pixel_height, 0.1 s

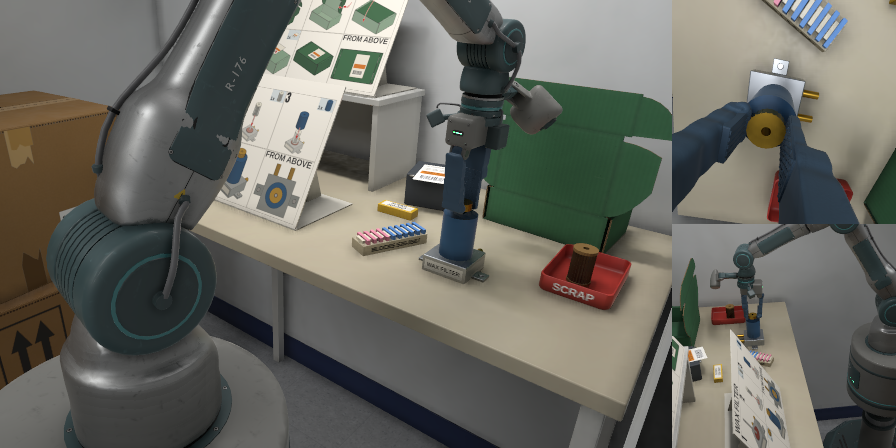R 229 309 808, -1 100 0, 69 0 72, 32. Camera 432, 1 41 91, 100 -3 0

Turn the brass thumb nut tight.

R470201124499563500495
